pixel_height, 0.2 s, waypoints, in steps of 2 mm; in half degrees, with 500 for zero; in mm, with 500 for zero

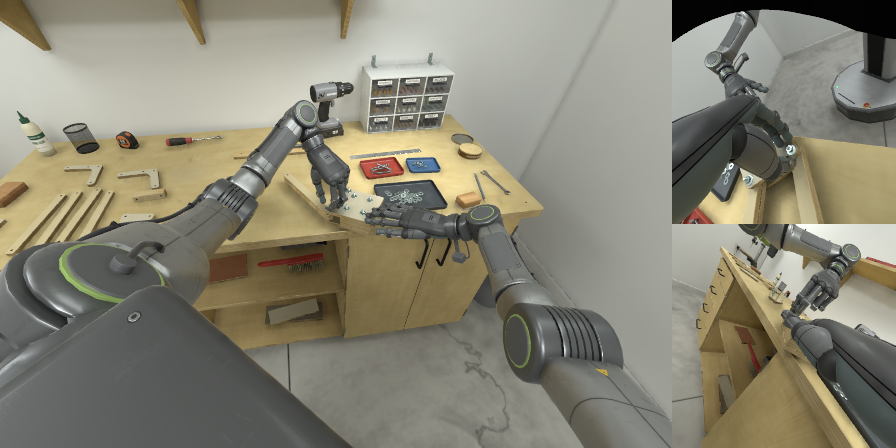R 175 633 565, -33 92 20, -80 -39 46, 27, tips 66 123 89, 30 164 123, 4 171 132, -20 166 123, -47 145 104. L -25 563 670, 0 100 0, -73 0 68, 23, tips 18 -36 148, 28 -77 149, 7 -75 149, -12 -49 75, -26 -47 69. Camera 1545, 0 70 72, 100 0 0

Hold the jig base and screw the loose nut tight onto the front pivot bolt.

R396245453498500497485i500501499m501490508r500500500l500500500 L327198497500484500499t500500500i500500500m500500499r500500502l501500501
